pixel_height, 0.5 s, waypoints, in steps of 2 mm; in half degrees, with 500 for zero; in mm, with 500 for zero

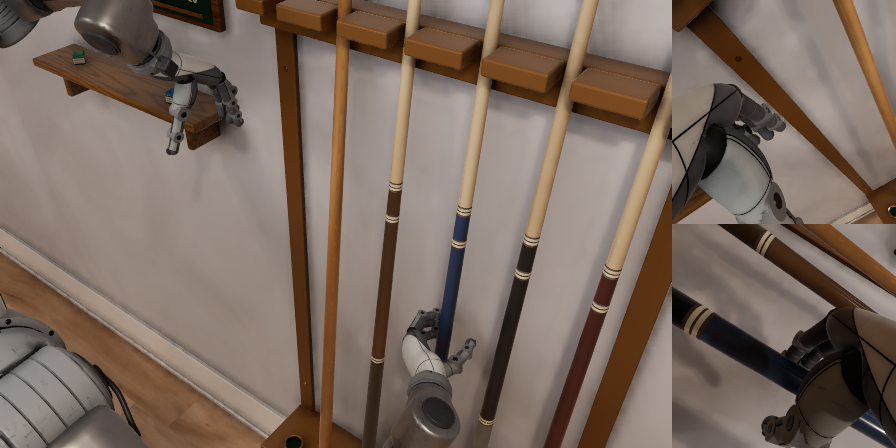R 193 822 766, 74 14 66, -67 1 74, 37, tips 14 24 134, 25 77 135, 6 78 135, -11 78 131. L -207 492 889, 0 100 0, -61 0 -79, 104, tips 9 10 133, 25 -112 135, 6 -113 135, -11 -113 131. Camera 1625, -1 60 80, 100 1 0

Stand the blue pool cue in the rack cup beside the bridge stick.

R441337411500489500500t500500500i500500500r500500500 L205131567500500500500
